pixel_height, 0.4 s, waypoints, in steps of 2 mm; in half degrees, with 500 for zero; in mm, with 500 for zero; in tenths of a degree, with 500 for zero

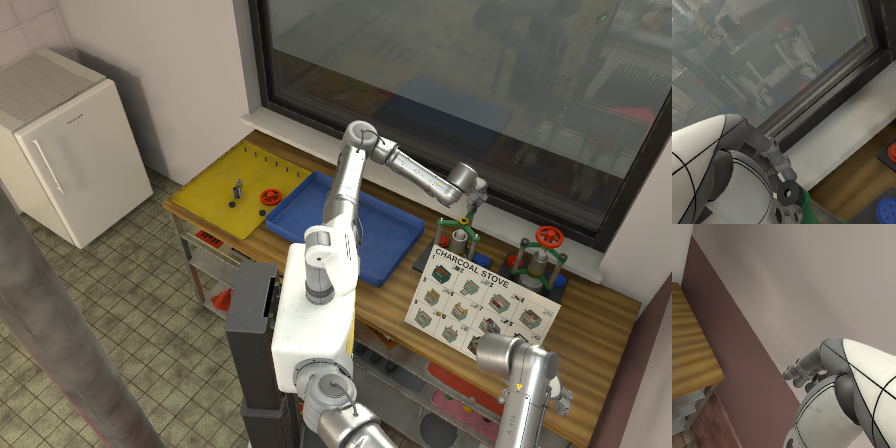R 417 1152 531, 0 100 0, 100 0 -8, 104, tips 9 -10 133, 25 112 135, 6 113 135, -11 113 131. L 467 1369 1335, 0 100 0, -65 0 -76, 21, tips 16 -32 134, 26 -70 135, 6 -69 134, -11 -44 69. Base. Camera 2407, -1 74 67, 100 1 0

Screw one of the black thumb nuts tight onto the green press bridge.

R529397627500500500500t500500500m500500500r500500500 L473205519499581500484t501489496i499508498m500506498r500499495 B500500500
